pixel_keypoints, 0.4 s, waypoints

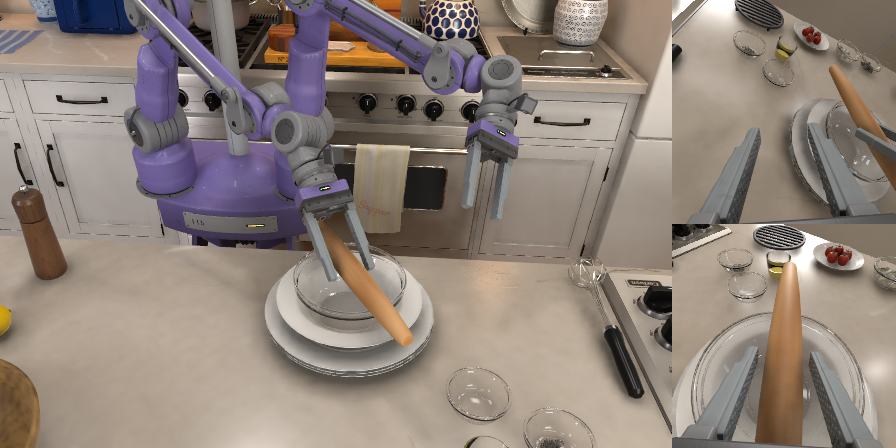R 21 67 871, 34 90 -28, -90 23 -37, 52. L 233 -28 911, -22 92 -33, -87 -34 -36, 48. Camera 661, 1 -83 -56

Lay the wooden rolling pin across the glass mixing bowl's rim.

R483440497530535496488552496 L654375500628461500661484500
